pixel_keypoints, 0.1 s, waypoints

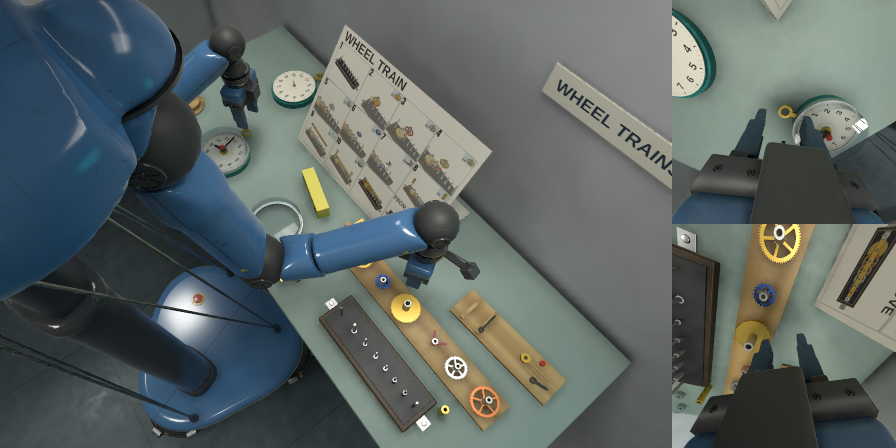R 170 104 933, 1 47 88, 38 -82 43, 36. L -228 -279 1141, 1 47 88, -35 83 -44, 50. Base. Camera 955, -1 -47 -88

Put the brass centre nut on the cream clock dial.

R589536501575589501583554501 L401285501405352501417323501 B492483508
